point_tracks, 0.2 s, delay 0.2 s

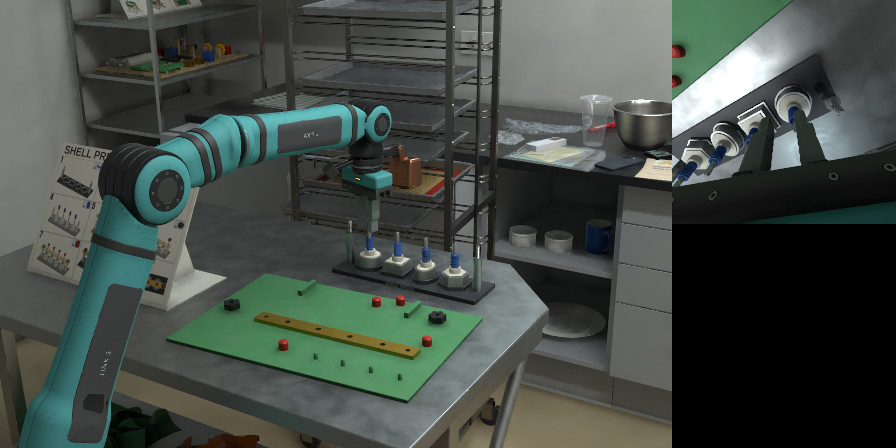R 67 1 1960, 3 94 34, -64 -25 73, 24. Camera 799, -3 -94 -35
0: (365.7, 169.0, 1.919)
1: (373.5, 225.9, 1.944)
2: (359.7, 220.7, 1.976)

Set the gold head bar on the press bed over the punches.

0: (356.6, 175.5, 1.838)
1: (364.9, 237.6, 1.848)
2: (350.8, 226.5, 1.910)
